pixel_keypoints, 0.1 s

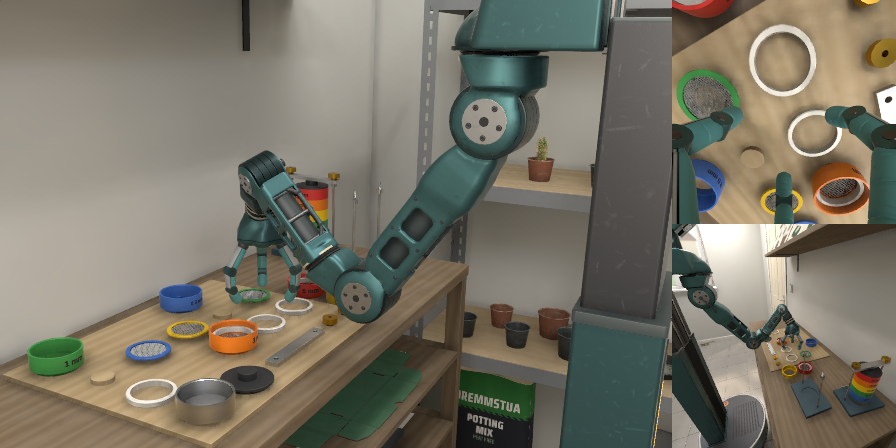R -136 122 1310, -1 97 25, 12 25 -96, 91, tips 0 -54 152, 46 27 152, -47 27 153. Base. Camera 509, 2 -97 -25

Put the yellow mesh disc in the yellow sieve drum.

R408511484405589486413622482t500500500i500500500m500500500
